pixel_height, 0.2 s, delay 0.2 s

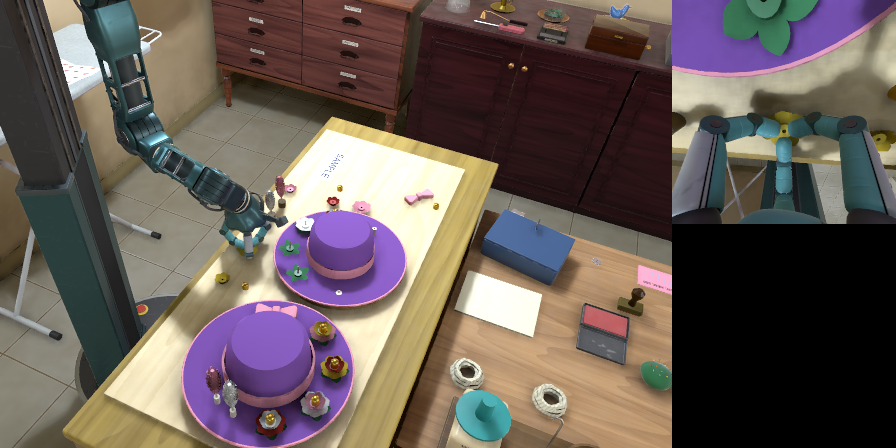R -162 990 975, 0 100 0, -74 0 -68, 12, tips 0 -14 136, 12 7 136, -13 7 136. Base. Camera 1001, 4 68 74, 100 -5 0

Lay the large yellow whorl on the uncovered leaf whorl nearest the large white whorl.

R254239047500498500488t500505497i494496496m506496496 B500500500
